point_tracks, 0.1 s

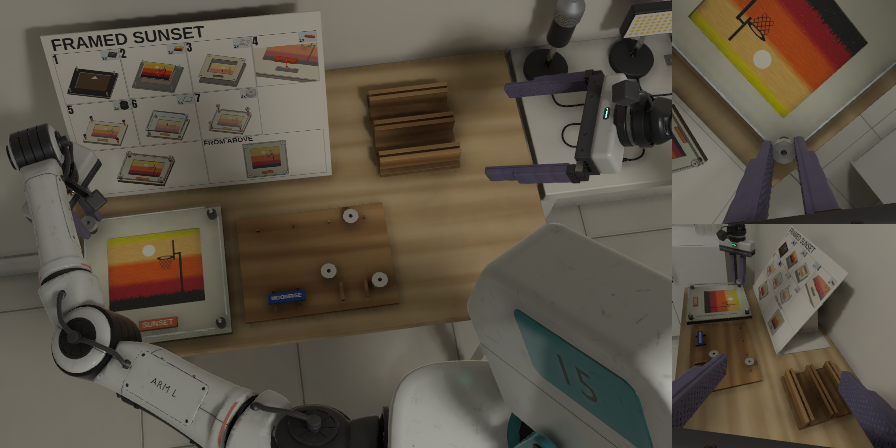R 240 -132 1208, -81 0 59, 27 -89 37, 128. L -406 -2 1395, 0 38 92, -44 83 -34, 24. Base. Camera 2131, 0 -38 -92
0: (587.7, 124.1, 1.137)
1: (494.3, 175.4, 1.180)
2: (514.4, 86.7, 1.235)
10: (65.3, 191.4, 1.284)
11: (79.5, 233.0, 1.387)
12: (94.1, 210.8, 1.402)
base: (0.000, 0.000, 0.000)

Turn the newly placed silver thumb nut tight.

0: (588.2, 124.3, 1.136)
1: (494.6, 175.5, 1.180)
2: (514.7, 86.8, 1.234)
10: (65.0, 191.2, 1.283)
11: (71.3, 232.3, 1.386)
12: (101.8, 211.2, 1.401)
